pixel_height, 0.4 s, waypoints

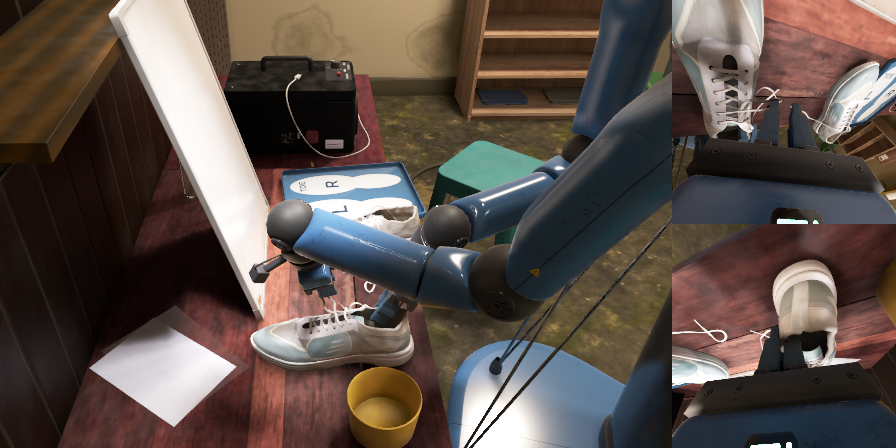R 88 767 758, -42 91 4, -13 -1 -99, 8. L -9 724 788, 23 89 39, -16 -36 92, 17. Base. Camera 825, 1 60 80, 100 -1 0

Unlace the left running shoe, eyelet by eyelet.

R380314054500500500492 L327278112500500500502 B500500500
